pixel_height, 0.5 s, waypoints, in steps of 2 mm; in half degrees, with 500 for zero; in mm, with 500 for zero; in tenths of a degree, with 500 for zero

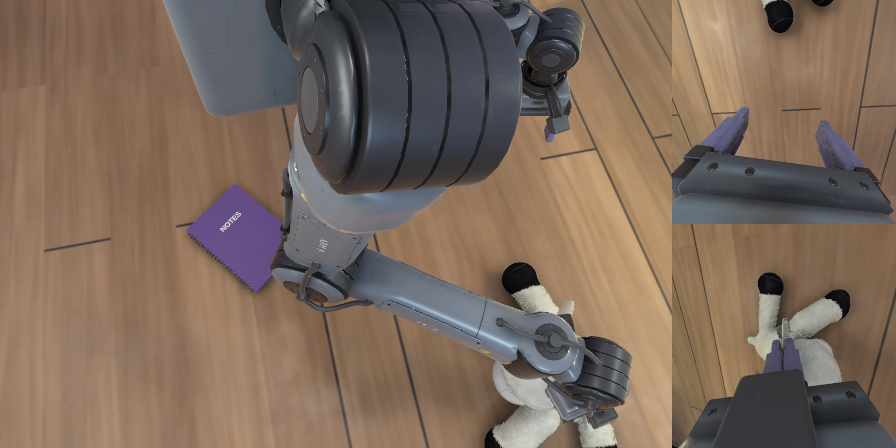R 378 845 52, 30 95 -12, -90 24 -37, 6. L 325 783 502, 7 99 -8, -100 8 5, 94. Base. Camera 1052, 0 92 38, 100 0 0

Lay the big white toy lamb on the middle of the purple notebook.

R595370139500500500501 L518131135
